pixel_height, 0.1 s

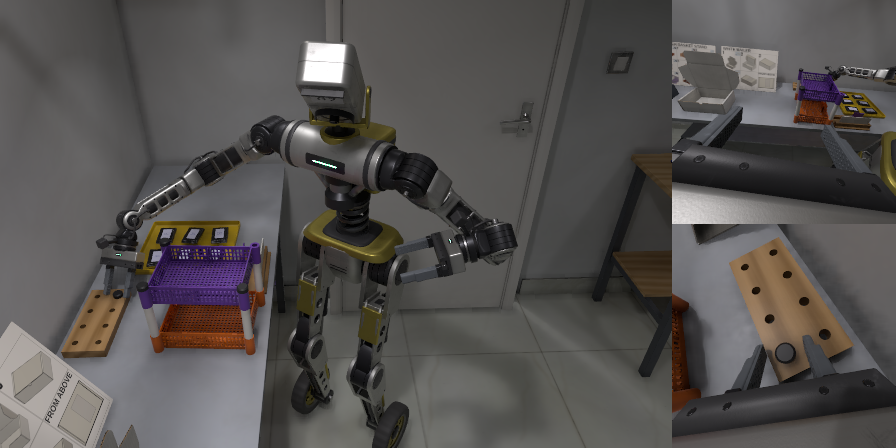R -633 1030 1178, -15 77 -63, -97 0 23, 51. L 141 725 920, -96 27 -4, 0 14 99, 110. Base. Camera 1070, 0 56 83, 100 1 0

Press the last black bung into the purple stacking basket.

R116291040500500500500 L403262345 B500500500
